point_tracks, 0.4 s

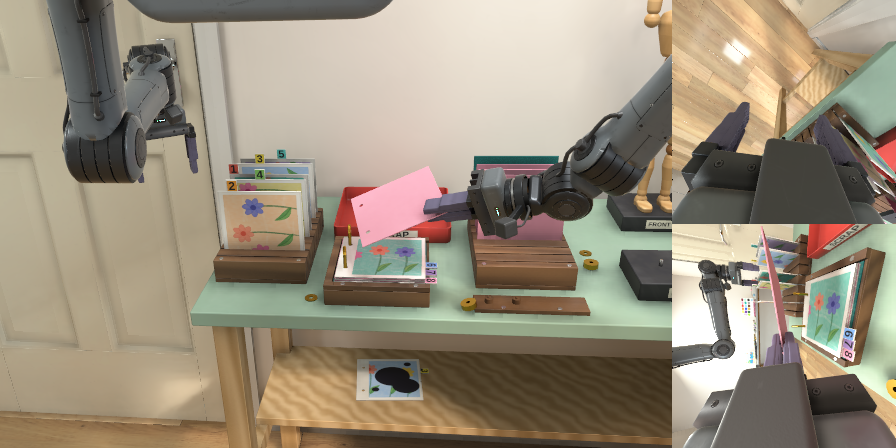R 157 -23 1077, -87 12 47, 39 74 54, 5. L -333 -106 1316, 4 90 43, 92 -20 34, 94. Base. Camera 599, -4 -90 -43
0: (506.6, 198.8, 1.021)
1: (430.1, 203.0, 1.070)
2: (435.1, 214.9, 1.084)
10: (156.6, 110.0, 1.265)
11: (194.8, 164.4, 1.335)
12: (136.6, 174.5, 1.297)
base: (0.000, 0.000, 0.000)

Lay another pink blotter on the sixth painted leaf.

0: (481.5, 230.4, 1.014)
1: (409.7, 222.2, 1.077)
2: (412.0, 233.0, 1.085)
10: (156.6, 110.1, 1.265)
11: (194.7, 164.5, 1.335)
12: (136.6, 174.6, 1.297)
